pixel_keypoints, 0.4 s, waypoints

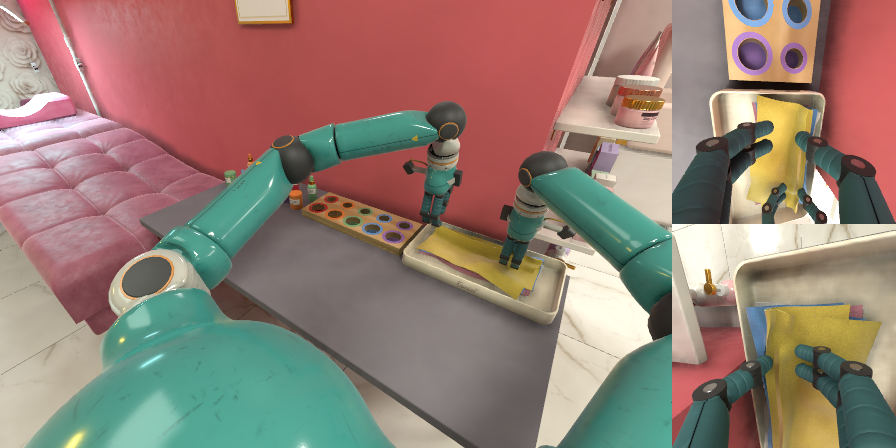R 405 68 707, 19 68 71, -58 66 -47, 23, tips 0 -21 146, 12 20 147, -12 20 146. L 240 -23 731, 17 70 70, 59 -64 49, 23, tips 0 21 146, 12 -19 147, -12 -20 147. Base. Camera 503, -2 -83 -55

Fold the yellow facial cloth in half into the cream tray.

R687491504677536501672553506t500502500i500498500m500498500 L603422500605474502595494498t500500500i500499500m500500500
